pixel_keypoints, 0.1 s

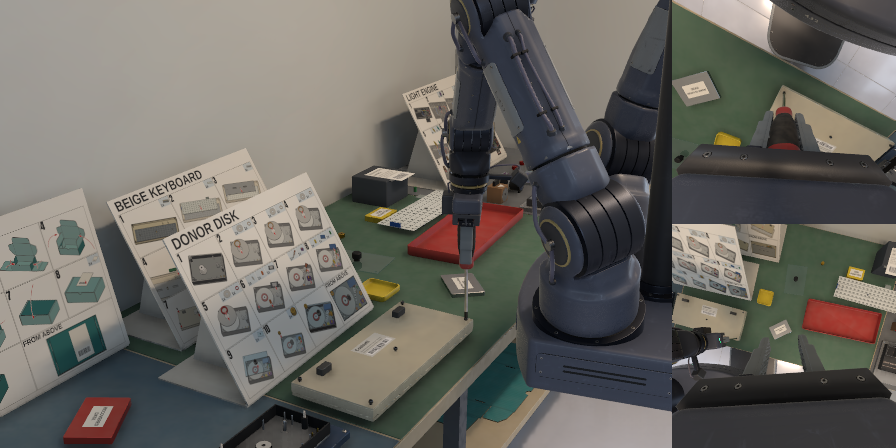R 294 -311 1699, -36 84 40, 23 -34 91, 38. L 234 53 1572, 2 94 35, -20 34 -92, 29. Base. Camera 754, -2 -94 -34

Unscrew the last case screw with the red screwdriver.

R676174500 L631448500632547508626541491
